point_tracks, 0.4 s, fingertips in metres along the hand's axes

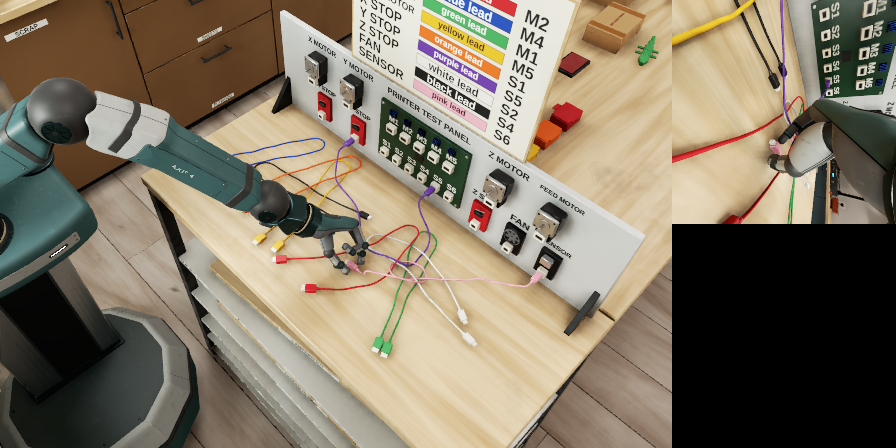R 33 79 1204, 35 86 38, 78 -49 38, 11, tips 15 28 124, 15 66 125, 6 44 74. Base. Camera 1009, -1 -62 -78
0: (330.4, 210.6, 1.159)
1: (345.6, 266.5, 1.198)
2: (357.7, 258.5, 1.210)
3 thumb: (0.015, 0.028, 0.124)
4 index: (0.015, 0.066, 0.125)
5 middle: (0.006, 0.044, 0.074)
base: (0.000, 0.000, 0.000)

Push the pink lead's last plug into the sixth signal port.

0: (329.8, 206.8, 1.149)
1: (346.6, 262.4, 1.190)
2: (355.9, 256.2, 1.199)
3 thumb: (0.015, 0.033, 0.124)
4 index: (0.016, 0.061, 0.124)
5 middle: (0.006, 0.044, 0.069)
